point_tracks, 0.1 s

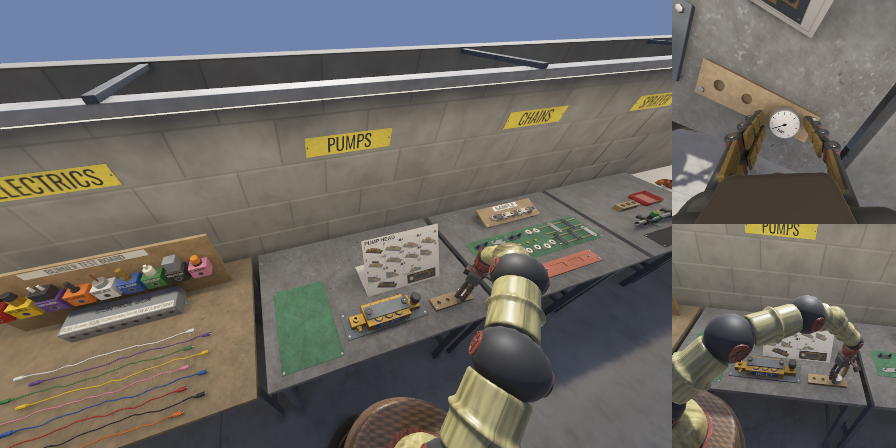R 626 331 1099, 0 72 69, 68 -50 53, 63. Base. Camera 1059, 0 -72 -69
0: (472.8, 276.8, 1.016)
1: (459.2, 296.2, 1.077)
2: (465.7, 285.0, 1.121)
base: (0.000, 0.000, 0.000)

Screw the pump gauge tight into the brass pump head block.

0: (472.8, 276.9, 1.016)
1: (460.8, 293.5, 1.088)
2: (464.2, 287.6, 1.110)
